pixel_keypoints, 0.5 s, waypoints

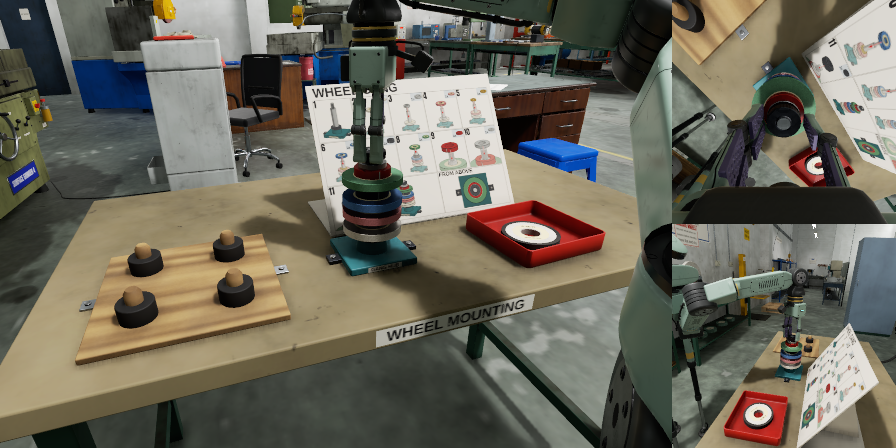R 59 -124 666, 3 90 43, 31 -41 86, 51. Base. Camera 359, -3 -90 -42

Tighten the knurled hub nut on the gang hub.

R536263500546391500527376499
